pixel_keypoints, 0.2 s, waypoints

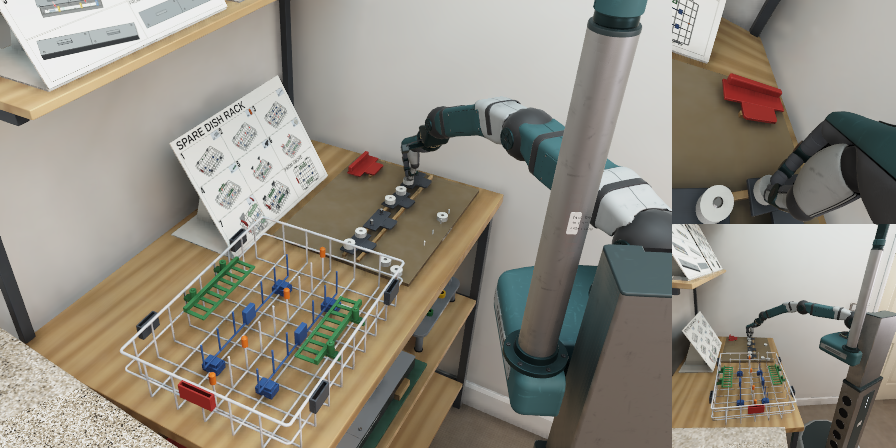R 192 -130 1794, -3 81 59, -29 -57 77, 0, tips 15 39 124, 17 54 125, 6 43 73. Base. Camera 998, 0 -81 -58

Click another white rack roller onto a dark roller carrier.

R575362503574429496569418505t500483500i498518501m500500501 B500500500
